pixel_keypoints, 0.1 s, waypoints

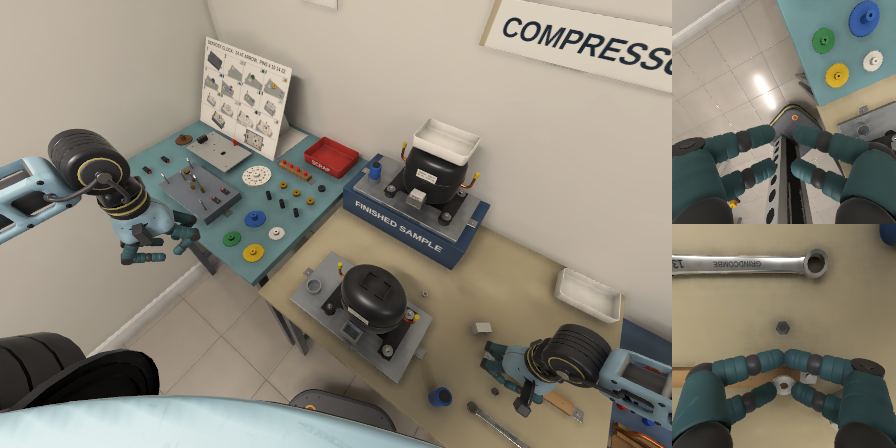R 365 330 592, 0 59 80, -80 -48 35, 0, tips 19 -7 108, 19 7 108, -19 14 109, -19 -15 109. L -317 52 528, 0 60 80, 90 -36 27, 14, tips 19 15 109, 19 -15 109, -19 -15 109, -19 15 109. Base. Camera 1492, 0 -59 -80

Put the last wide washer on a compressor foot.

R719701397685722414674712415t500500499i500498499m500496498r500503498 L300481500347533501326545499t500500500i500500500m500500500r500500500 B500500500
